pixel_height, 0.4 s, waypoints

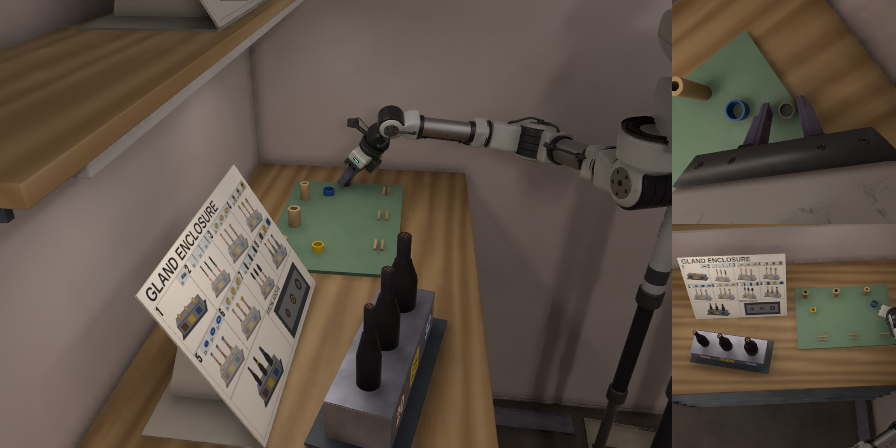R 20 677 1455, -50 82 29, 51 0 86, 35. Base. Camera 708, -1 49 87, 100 1 0

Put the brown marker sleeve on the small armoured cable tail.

R345179026500500500465 B500500500
